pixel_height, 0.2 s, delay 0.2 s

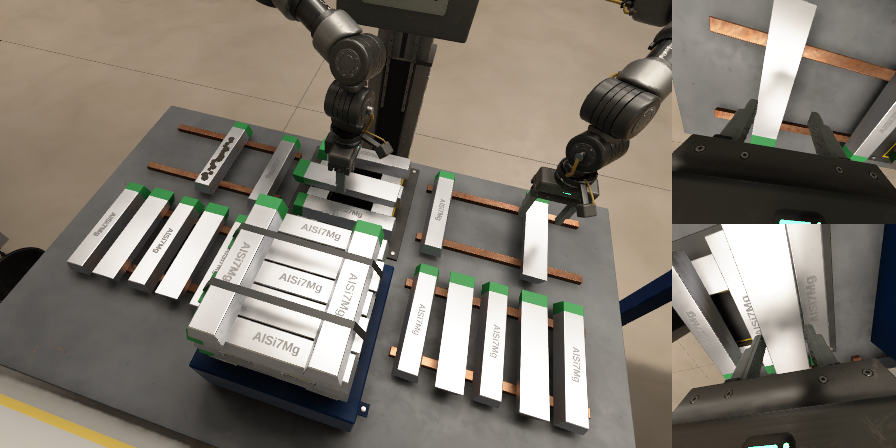R 34 660 575, 1 100 0, -32 0 -95, 54. L 474 681 490, 0 100 1, -96 0 29, 70. Base. Camera 788, 2 83 56, 100 -2 0

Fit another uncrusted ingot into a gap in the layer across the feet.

R350180126500498500490 L548215108500502500500 B500500500
